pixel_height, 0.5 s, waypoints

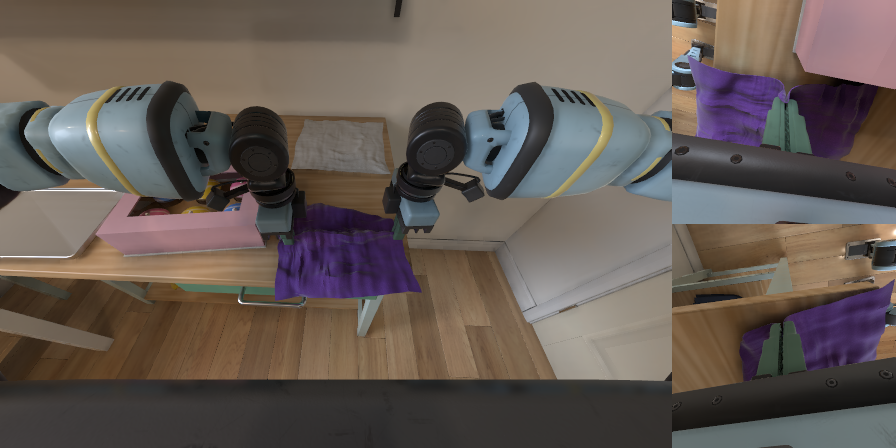R 127 370 268, -1 100 1, 5 1 -100, 2. L -95 371 256, 1 100 1, -4 -1 100, 2. Base. Head 0 52. Camera 402, 0 79 62, 100 0 0

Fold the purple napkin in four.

R407214096500502500498 L281218096499501500499 B500500500 E500500
